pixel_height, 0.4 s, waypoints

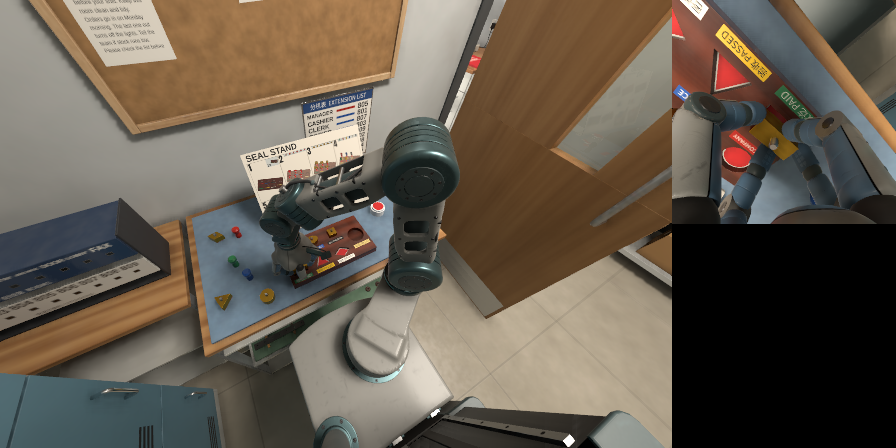R -116 625 315, 0 100 4, -88 2 -47, 43, tips 0 -37 157, 11 0 156, 0 25 155, -25 0 157. Base. Head -26 52. Camera 694, 0 79 61, 100 0 0

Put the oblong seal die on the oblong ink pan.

R297268061500501500485t500511497i482499489m500486494r521499490 B500500500
